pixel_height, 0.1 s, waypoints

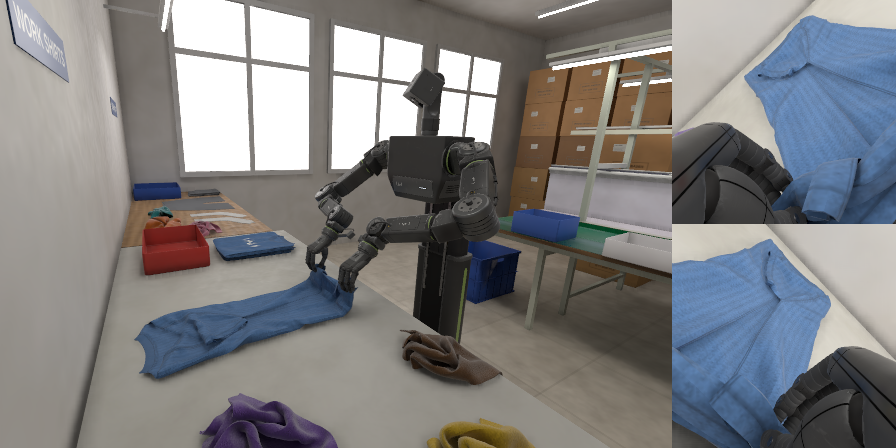R -54 432 1079, -3 100 -2, -83 -4 -56, 3, tips 15 34 103, 17 50 105, 4 49 105, -10 45 102, -23 46 92. L 48 431 930, -6 100 -4, 83 7 55, 4, tips 14 -34 103, 18 -50 105, 3 -50 105, -11 -46 103, -23 -46 92. Base. Camera 514, 1 24 97, 100 -3 0

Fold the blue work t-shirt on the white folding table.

R316267083500500499497t500513495i500491497m500496498r500500500l500500500 L347286083500500500496t501486494i500508497m501503499r500501500l500499500 B500500500
